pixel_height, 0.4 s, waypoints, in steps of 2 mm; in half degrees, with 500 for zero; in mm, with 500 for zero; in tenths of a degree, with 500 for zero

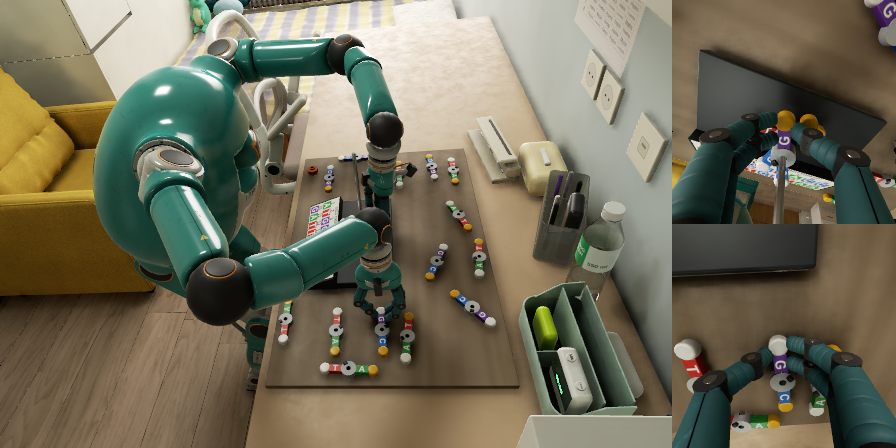R -3 808 553, 3 100 -9, 100 -3 -5, 11, tips 0 -19 145, 12 10 146, -12 9 146. L 4 741 781, -12 99 2, 24 5 -97, 10, tips 0 15 145, 12 -14 146, -12 -12 146. Base. Camera 1588, -9 69 71, 99 13 0

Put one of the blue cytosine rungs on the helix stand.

R383310392500501499489t500518493i500489496m500490496 L376214422500499500490t500493497i500506497m500506498 B499500500
